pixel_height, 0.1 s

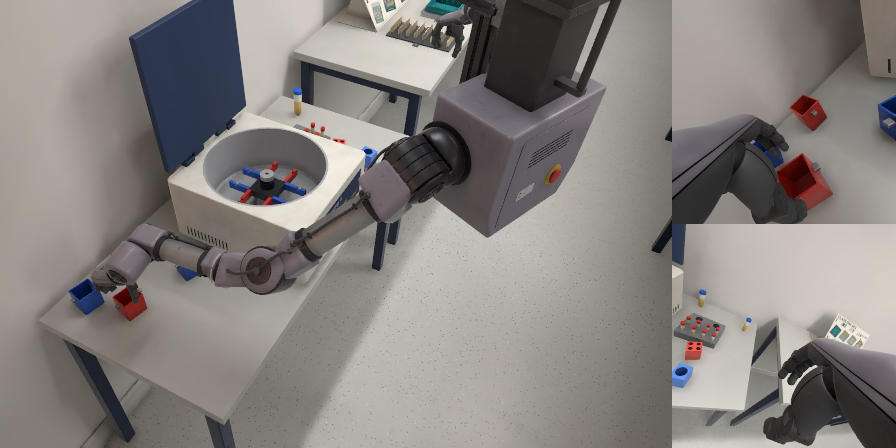R 358 782 1519, 0 100 0, -62 0 78, 53, tips 15 13 124, 24 81 125, 5 81 125, -11 40 66, -27 38 59. L -482 1100 836, 0 100 0, 77 0 -63, 66, tips 15 -7 124, 24 -87 125, 5 -87 125, -11 -40 66, -27 -37 59. Base. Camera 1183, 3 71 70, 100 -4 0

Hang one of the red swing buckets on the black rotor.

R445048400500500500499t500500500i500500500m500500500r500500500l500500500 L126293066500500500489t500494500i500505500m500505500r500500500l500500500 B500500500
